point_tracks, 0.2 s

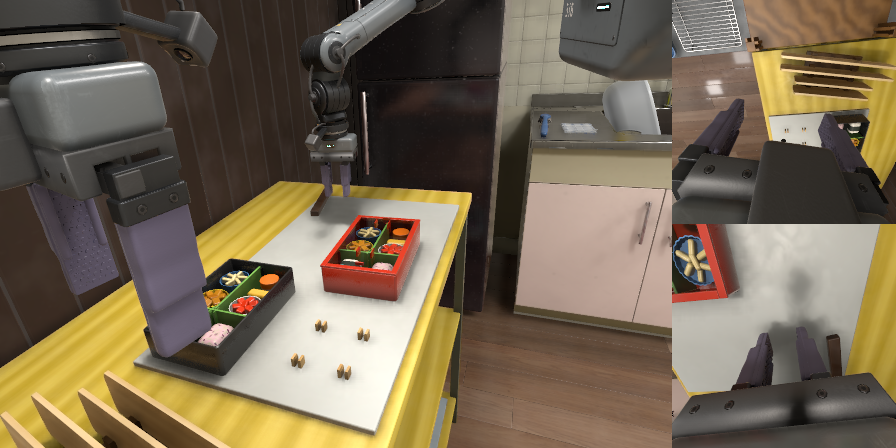R 3 -77 961, 8 91 41, -96 -3 27, 31. L -120 39 247, 8 91 41, -78 -20 59, 94. Base. Camera 1279, -8 -91 -41
0: (331.9, 136.3, 0.911)
1: (347.5, 189.0, 0.954)
2: (325.7, 188.7, 0.968)
10: (56.1, 73.7, 0.198)
11: (86.1, 265.4, 0.281)
12: (184.5, 324.0, 0.213)
base: (0.000, 0.000, 0.000)

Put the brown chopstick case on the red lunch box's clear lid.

0: (324.4, 134.1, 0.959)
1: (339.6, 184.3, 1.002)
2: (318.9, 184.3, 1.015)
10: (56.2, 74.0, 0.198)
11: (86.2, 265.5, 0.281)
12: (184.3, 323.9, 0.214)
